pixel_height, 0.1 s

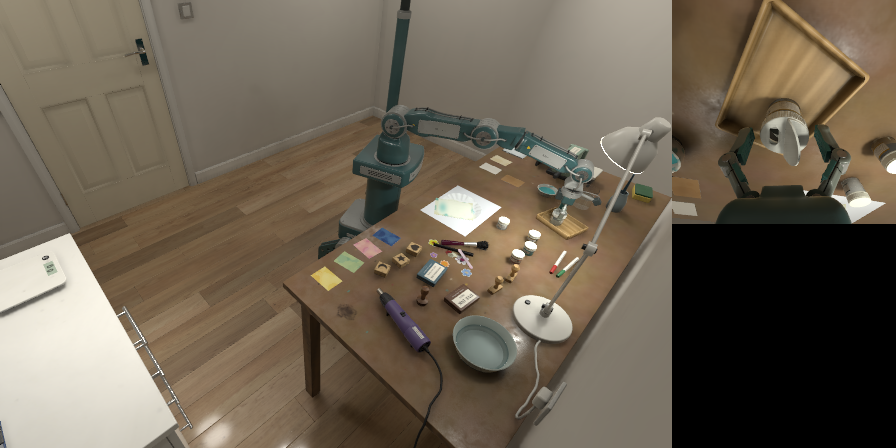R 910 900 1149, 1 100 -1, -47 0 -88, 64. Base. Camera 946, 2 65 76, 100 -3 0

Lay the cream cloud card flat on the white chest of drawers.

R562207081
